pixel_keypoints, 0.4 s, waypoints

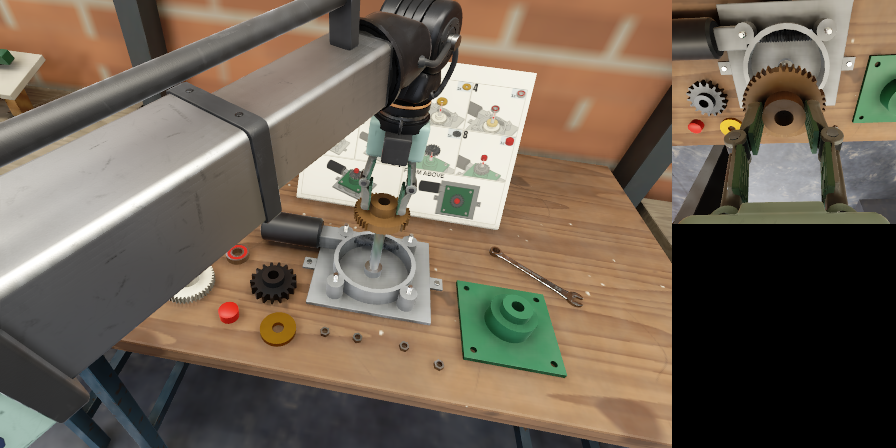R 71 -35 553, -7 73 68, 99 16 -7, 39. Base. Camera 512, 6 -73 -68

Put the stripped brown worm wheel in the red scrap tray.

R443308566430415556460423557 B500500500
